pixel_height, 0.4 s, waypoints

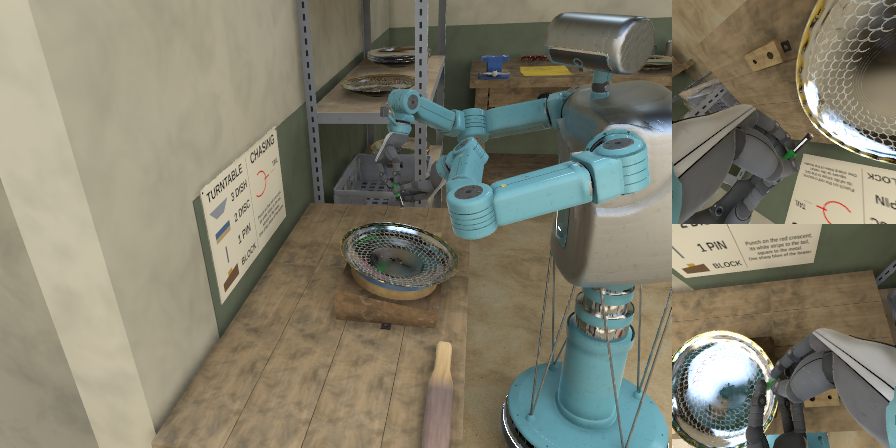R 121 557 1358, 15 65 -74, -56 67 48, 2, tips 14 37 124, 24 51 125, 6 56 125. L 133 581 1335, -98 19 7, -19 -72 -66, 14, tips 15 -31 124, 23 -59 126, 6 -60 125. Base. Camera 811, -3 44 90, 100 6 0

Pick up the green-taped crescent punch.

R393181254500500500498t501508498i499497499m500493497 L398192229499501499509t500504500i501494500m499495500 B500500500
